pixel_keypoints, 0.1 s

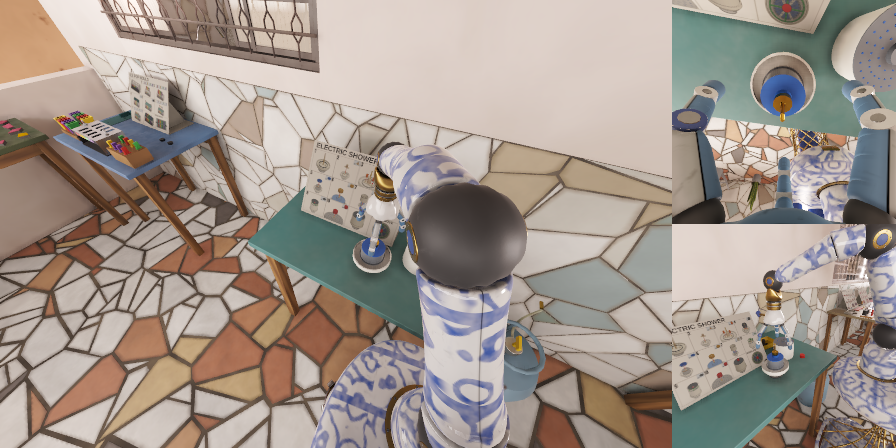R 127 24 684, 0 67 74, 65 57 -51, 140, tips 0 -78 147, 68 39 147, -67 39 147. Base. Camera 1527, 0 -66 -75

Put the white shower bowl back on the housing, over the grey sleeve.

R551462485524488478566526498t500500500i500500500m500500500 B500500500
